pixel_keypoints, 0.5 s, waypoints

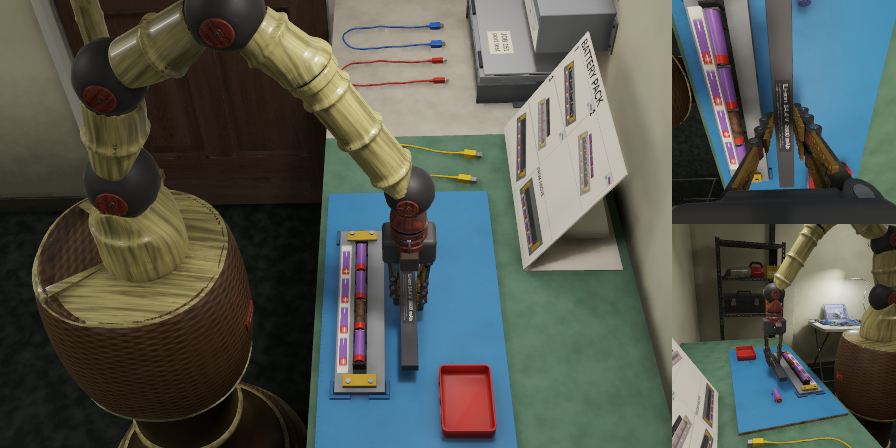R 134 132 1566, 5 67 74, 100 -1 -6, 29. Camera 1320, -6 -67 -74

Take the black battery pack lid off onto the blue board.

R571560516567621514577620516
